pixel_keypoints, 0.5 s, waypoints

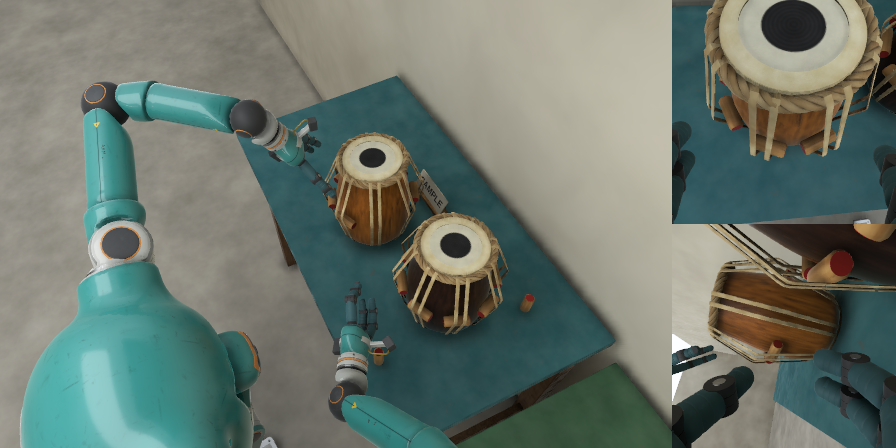R 56 158 1119, 15 -74 66, 37 66 66, 43, tips 0 -31 145, 12 29 146, -12 30 147. L -34 -127 1180, 58 33 74, 29 77 -57, 126, tips 0 75 146, 12 -74 147, -12 -74 147. Base. Camera 1919, -7 -58 -81

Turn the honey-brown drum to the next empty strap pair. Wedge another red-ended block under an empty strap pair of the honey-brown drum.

R573762446564668451579687449t500500500i500499500m500500500 L467408514512466520484405516t500499500i500500500m500499499
